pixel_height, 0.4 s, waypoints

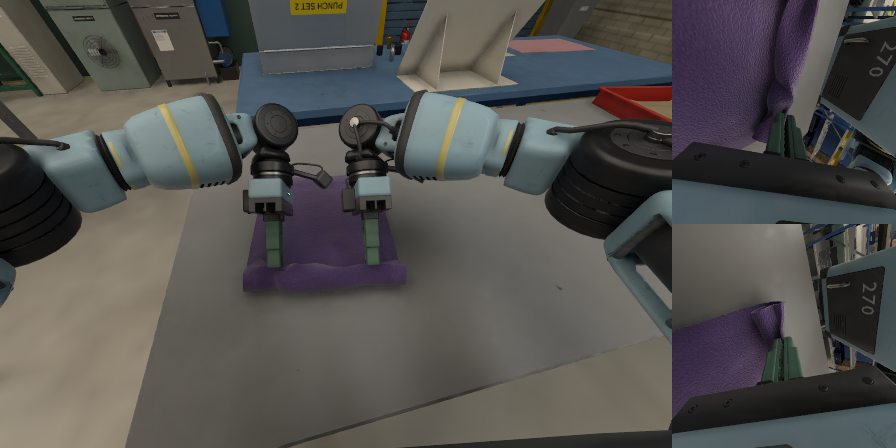R 59 331 224, 5 64 -77, 3 -77 -64, 3. L -98 329 217, 3 65 -76, 4 -76 -64, 3. Base. Head -3 48. Camera 379, 0 74 67, 100 0 0

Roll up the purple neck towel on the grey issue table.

R369250041500500500499 L276253042500500500499 B500500500
